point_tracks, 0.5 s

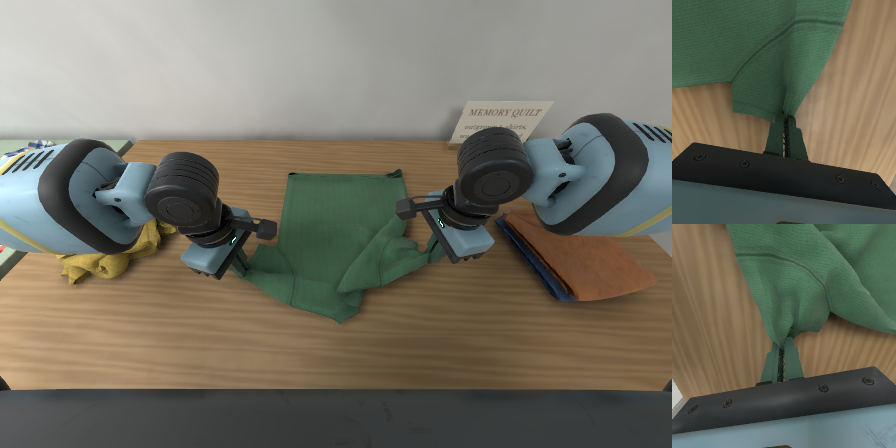R 187 60 433, 0 62 79, -22 -77 60, 4. L -185 87 441, 0 62 78, -29 75 -60, 4. Base. Head 0 52. Camera 1224, 0 -62 -79
0: (458.2, 213.7, 0.339)
1: (434.6, 259.4, 0.426)
2: (428.6, 248.7, 0.440)
10: (215.2, 230.9, 0.348)
11: (237.6, 272.6, 0.434)
12: (244.2, 262.0, 0.449)
base: (0.000, 0.000, 0.000)
head: (0.001, 0.906)

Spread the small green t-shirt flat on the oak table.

0: (487.4, 227.3, 0.338)
1: (458.8, 270.9, 0.425)
2: (450.3, 259.5, 0.440)
10: (197.9, 234.9, 0.344)
11: (223.4, 276.3, 0.431)
12: (231.7, 265.0, 0.446)
head: (0.004, 0.906)
